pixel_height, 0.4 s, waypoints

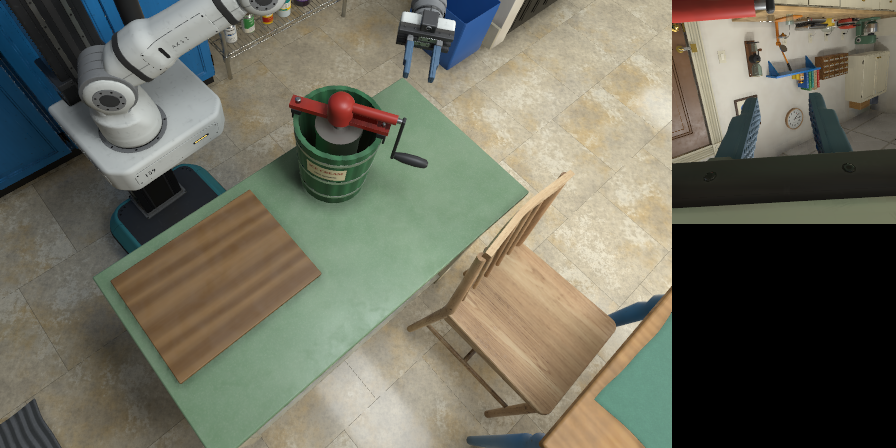R 218 673 652, -17 18 -97, 99 0 -17, 40. Base. Camera 1054, 7 91 42, 100 -7 0

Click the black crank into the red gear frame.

R421065398500500500500 B500500500
